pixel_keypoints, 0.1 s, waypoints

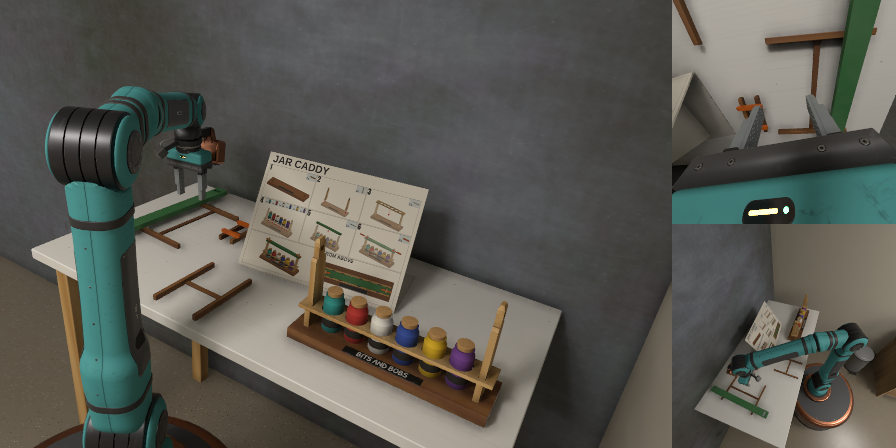R -387 -85 1451, -6 90 44, -90 -23 36, 60. Camera 735, 10 -89 -44

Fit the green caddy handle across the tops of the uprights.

R344387523358455522335445524
